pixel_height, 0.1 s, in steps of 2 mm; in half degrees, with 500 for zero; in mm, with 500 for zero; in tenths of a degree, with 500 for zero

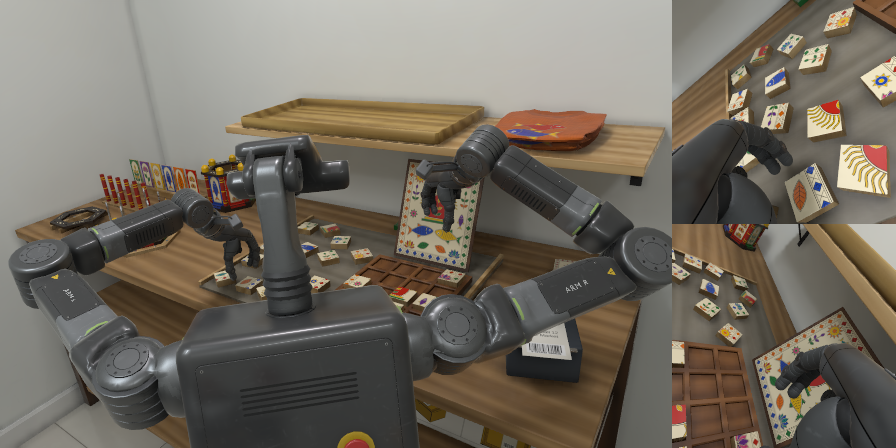R 178 441 998, -5 99 16, -29 -17 94, 54, tips 15 12 124, 24 81 126, 6 82 125, -10 40 66, -22 39 59. L -275 579 1098, 0 100 -1, -51 -1 -86, 54, tips 15 -12 124, 24 -81 125, 6 -81 125, -10 -40 66, -21 -39 60. Base. Camera 1450, -3 40 92, 100 9 0

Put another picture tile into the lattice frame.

R438216505500500500499t500500500i500500500m500500500r500500500l501499500 L247272427501502500501t500500500i500500500m500500500r500500500l500500500 B500500500
